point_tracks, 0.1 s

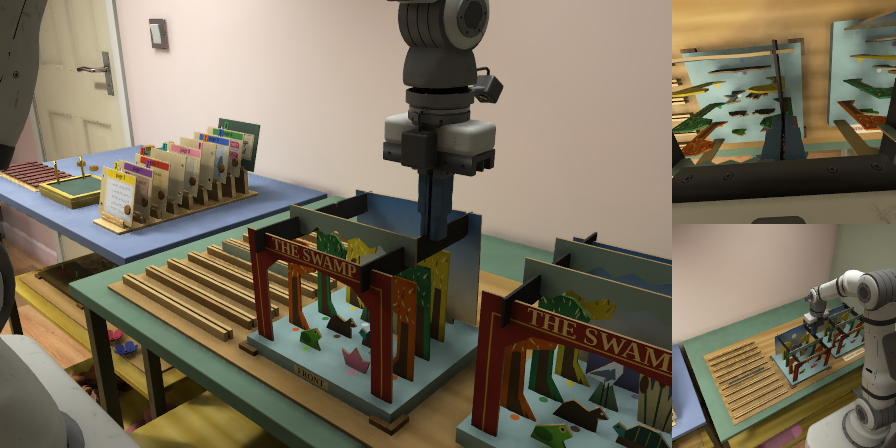R 109 4 645, 2 94 35, 74 23 -64, 2. Base. Camera 411, -1 -94 -34
0: (437.7, 119.0, 0.603)
1: (424.6, 224.1, 0.652)
2: (441.2, 228.6, 0.638)
base: (0.000, 0.000, 0.000)

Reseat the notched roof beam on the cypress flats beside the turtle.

0: (437.7, 119.0, 0.603)
1: (425.2, 224.2, 0.652)
2: (440.5, 228.3, 0.639)
